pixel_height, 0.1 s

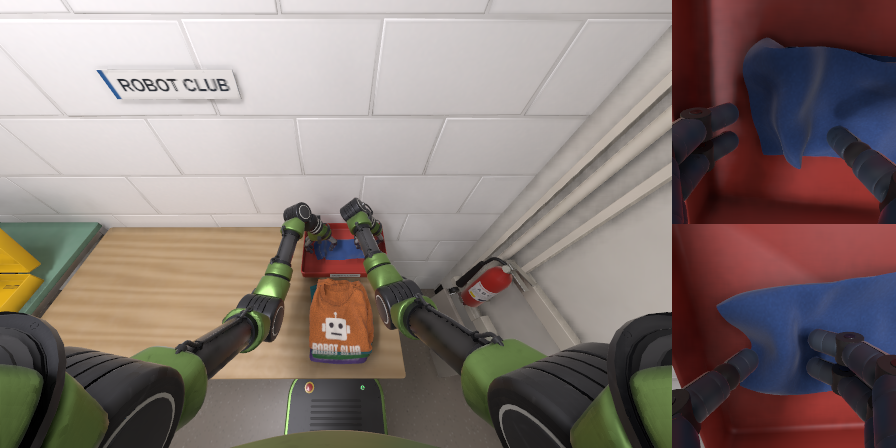R 134 814 517, 1 100 0, -100 1 -3, 36, tips 0 -28 145, 12 26 147, -12 24 147. L -63 814 501, -1 100 0, 100 1 3, 65, tips 0 41 146, 12 -41 147, -12 -41 147. Base. Head 0 52. Camera 855, 0 79 61, 100 0 0

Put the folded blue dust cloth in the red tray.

R366242057500500500521t500491501i500510500m500513500 L320246056500500500501t500501500i500500500m500500500 B500500500 E500500
